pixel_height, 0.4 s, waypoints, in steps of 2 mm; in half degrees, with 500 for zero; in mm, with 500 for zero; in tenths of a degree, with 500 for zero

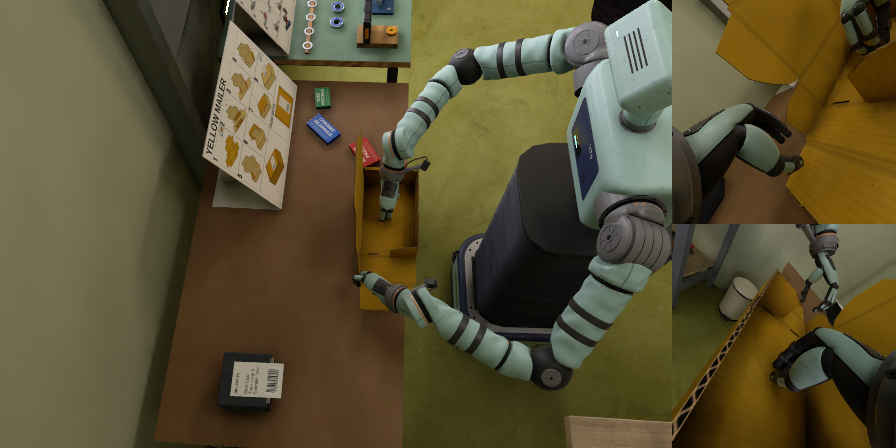R 83 1347 659, -3 100 -7, -31 -7 -95, 4, tips 12 31 104, 18 48 105, 4 47 105. L 25 1320 448, -25 95 19, 78 32 -54, 30, tips 13 -18 104, 18 -60 105, 4 -61 105. Base. Camera 2183, -4 90 43, 100 4 0

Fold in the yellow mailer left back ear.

R387214413500500500513t506487503i500500500m500500500 L362271428497493497501t500500500m500501500 B500500500
